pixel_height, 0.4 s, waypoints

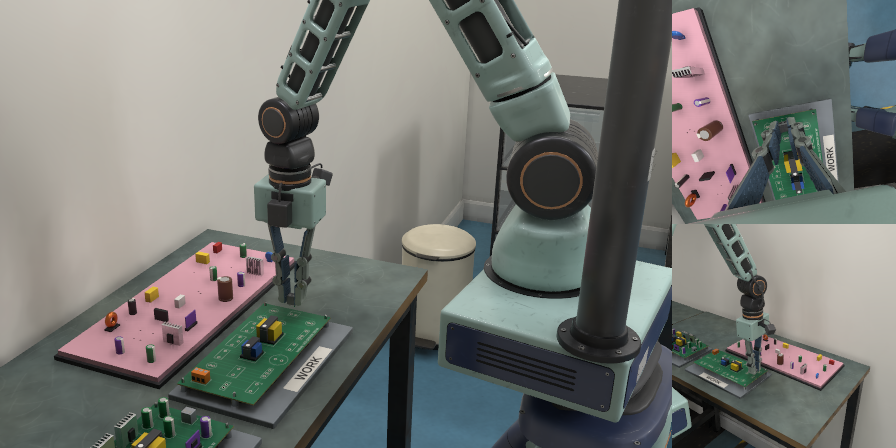R -70 579 1105, -1 100 0, 94 1 -34, 14. Base. Camera 630, 0 39 92, 100 0 0

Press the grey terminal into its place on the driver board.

R293292047499507500486
